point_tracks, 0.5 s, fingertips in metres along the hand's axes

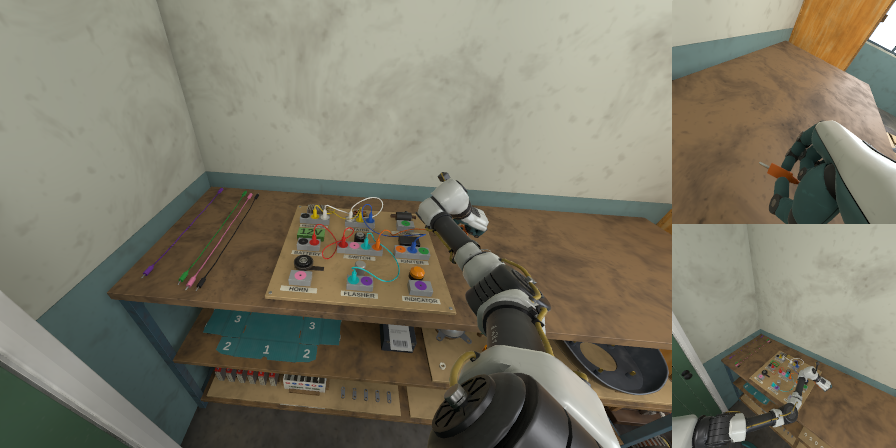R 419 26 838, 6 61 79, 100 -6 -3, 1, tips 18 34 106, 18 57 108, 6 43 64, -10 41 57, -22 41 52. Base. Head -41 34. Camera 561, 4 -80 -60
0: (476.3, 206.5, 0.744)
1: (459.3, 231.0, 0.839)
2: (465.7, 230.6, 0.838)
3 thumb: (0.018, 0.034, 0.106)
4 index: (0.018, 0.057, 0.108)
5 middle: (0.006, 0.043, 0.064)
6 ring: (-0.010, 0.041, 0.057)
7 little: (-0.022, 0.041, 0.052)
base: (0.000, 0.000, 0.000)
head: (-0.712, 0.588)

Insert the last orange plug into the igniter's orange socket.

0: (461.4, 188.5, 0.726)
1: (451.8, 220.5, 0.805)
2: (457.5, 218.4, 0.808)
3 thumb: (0.018, 0.040, 0.104)
4 index: (0.019, 0.051, 0.105)
5 middle: (0.006, 0.045, 0.063)
6 ring: (-0.010, 0.043, 0.056)
7 little: (-0.021, 0.041, 0.051)
